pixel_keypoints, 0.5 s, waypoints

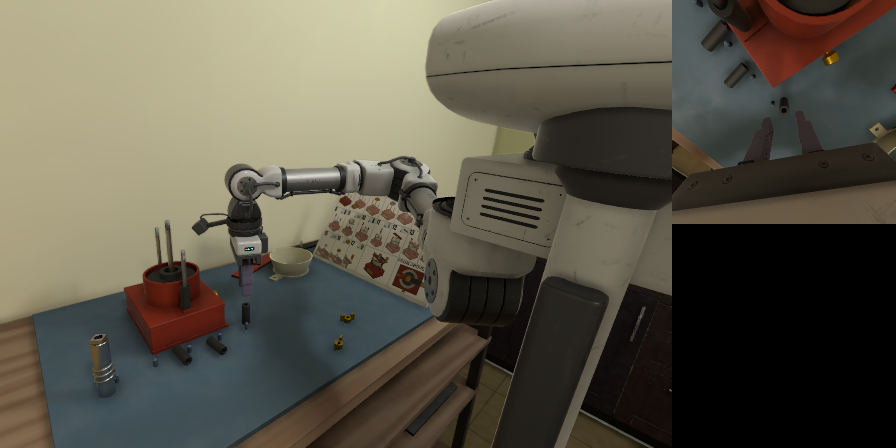R -194 132 723, -7 95 30, -40 -31 87, 32. Base. Camera 1362, 7 -95 -30

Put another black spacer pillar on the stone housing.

R408540520411626520407607518
